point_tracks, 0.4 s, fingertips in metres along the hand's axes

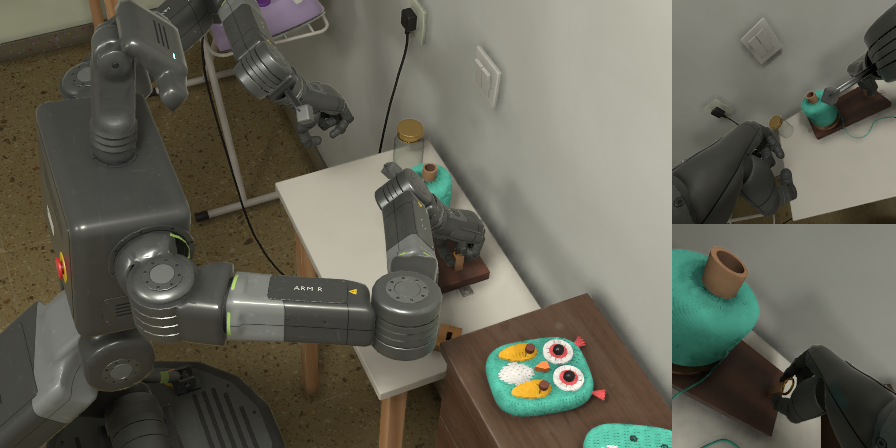R 219 60 1765, 9 74 67, 94 -29 19, 8, tips 16 32 124, 15 65 125, 7 45 63, -10 43 56, -22 42 51. L -20 -147 1749, 0 66 75, -85 39 -35, 8, tips 18 -31 106, 18 -63 108, 6 -44 74, -9 -40 66, -21 -39 60. Base. Camera 1414, 0 -66 -75
0: (457.2, 205.9, 1.685)
1: (450.6, 258.7, 1.762)
2: (464.7, 254.2, 1.767)
3 thumb: (0.016, 0.032, 0.124)
4 index: (0.015, 0.065, 0.125)
5 middle: (0.007, 0.045, 0.063)
6 ring: (-0.010, 0.043, 0.056)
7 little: (-0.022, 0.042, 0.051)
10: (323.2, 88.0, 1.659)
11: (317.2, 142.9, 1.744)
12: (330.5, 137.3, 1.754)
13 thumb: (0.018, -0.031, 0.106)
14 index: (0.018, -0.063, 0.108)
15 middle: (0.006, -0.044, 0.074)
16 ring: (-0.009, -0.040, 0.066)
17 little: (-0.021, -0.039, 0.060)
base: (0.000, 0.000, 0.000)

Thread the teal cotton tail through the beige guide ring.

0: (458.7, 191.2, 1.660)
1: (447.6, 246.8, 1.735)
2: (470.5, 239.5, 1.744)
3 thumb: (0.015, 0.019, 0.124)
4 index: (0.015, 0.074, 0.125)
5 middle: (0.007, 0.044, 0.072)
6 ring: (-0.010, 0.041, 0.063)
7 little: (-0.022, 0.040, 0.056)
10: (325.2, 91.9, 1.658)
11: (318.8, 146.5, 1.743)
12: (332.6, 141.2, 1.752)
13 thumb: (0.018, -0.031, 0.107)
14 index: (0.018, -0.064, 0.107)
15 middle: (0.006, -0.044, 0.075)
17 little: (-0.021, -0.040, 0.059)
